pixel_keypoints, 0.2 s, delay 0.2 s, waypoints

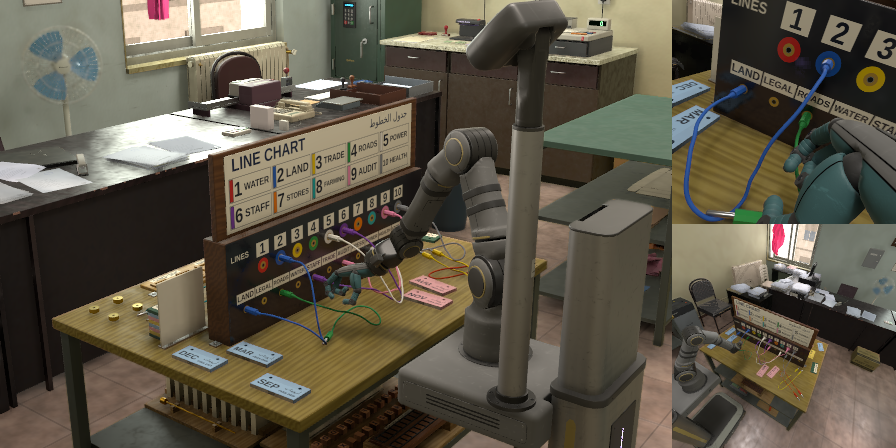R 3 182 2107, -35 93 -4, -78 -27 57, 15, tips 14 20 90, 14 59 91, 5 36 62. Base. Camera 942, -1 -95 -32

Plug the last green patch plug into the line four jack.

R512569510508646505492641504t500500500i500500500m500500500 B500500500
